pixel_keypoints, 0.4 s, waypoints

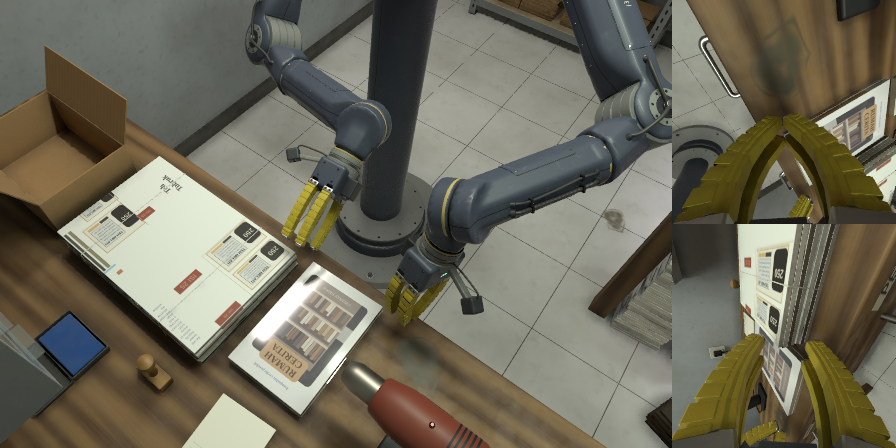R -64 31 940, -49 87 1, 29 14 95, 50. L 111 151 878, -28 72 64, -74 27 -62, 0. Camera 845, 0 -58 -82

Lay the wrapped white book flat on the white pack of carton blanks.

R496463519454536501463549495 L581578523
